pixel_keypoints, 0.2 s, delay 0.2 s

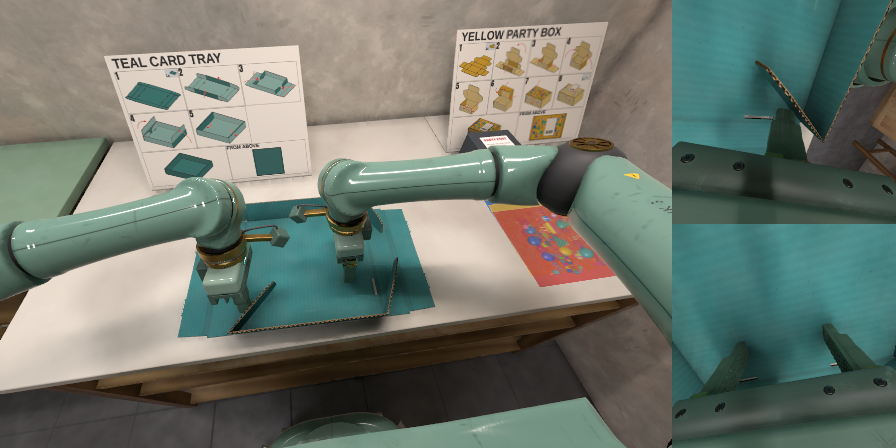R 20 69 570, 1 60 80, -12 -79 60, 89. L -166 146 488, 3 81 59, 11 58 -81, 0. Base. Head -8 53. Camera 1291, 0 -60 -80

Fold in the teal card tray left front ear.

R509500512512586508505517513 L382535397403614436405599435 B500500500 E500500
